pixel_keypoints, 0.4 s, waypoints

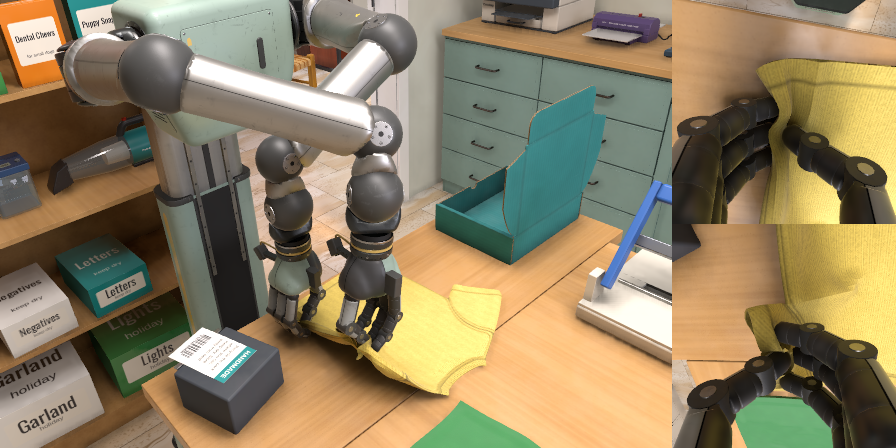R 44 169 887, -4 90 44, 76 -26 59, 0, tips 0 -4 141, 23 2 144, 0 13 147, -23 2 144. L -60 172 1044, 6 86 51, 71 -40 59, 3, tips 0 8 142, 23 -11 145, 0 -13 146, -23 -11 145. Base. Camera 706, -7 -85 -52

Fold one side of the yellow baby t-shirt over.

Rt500507496i500500500m500488496r500500500 L459560500471636502459648498t500507503i500497501m500499501r500498501 B500500500
